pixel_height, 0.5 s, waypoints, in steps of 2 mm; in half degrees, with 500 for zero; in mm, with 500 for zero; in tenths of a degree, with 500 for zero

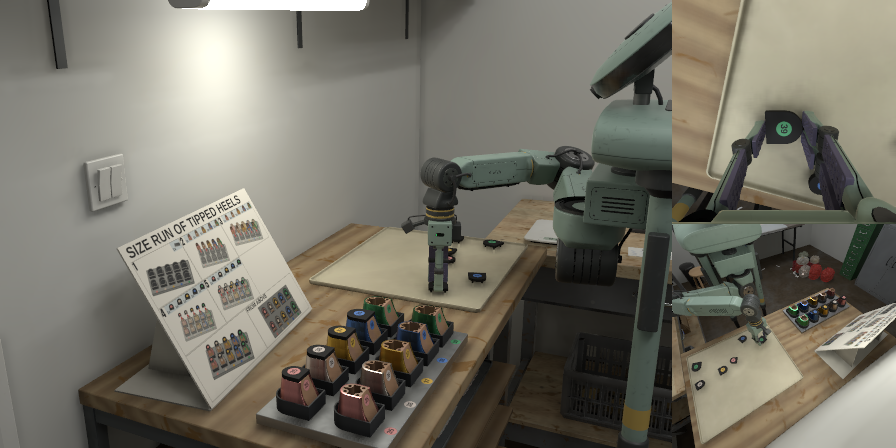R 223 571 1452, 0 100 0, 12 0 99, 45. Base. Camera 1451, -1 29 96, 100 2 0

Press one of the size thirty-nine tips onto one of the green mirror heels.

R435255471500486500490 B500500500
